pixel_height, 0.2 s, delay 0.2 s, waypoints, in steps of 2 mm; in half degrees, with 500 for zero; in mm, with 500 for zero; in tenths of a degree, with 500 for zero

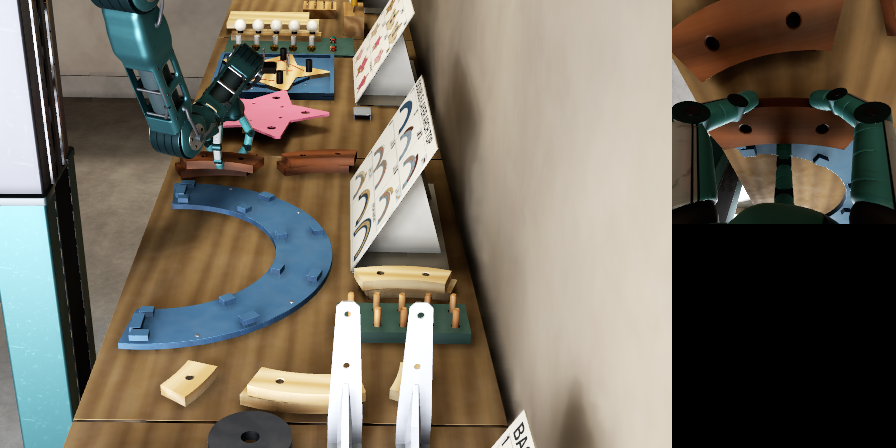R -236 862 2041, 0 100 1, 80 1 -60, 63, tips 0 -38 152, 33 19 152, -37 22 152. Base. Camera 1788, 1 45 89, 100 -2 0

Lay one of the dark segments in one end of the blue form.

R225172456499520500485t500505499i493498499m512492497 B500500500
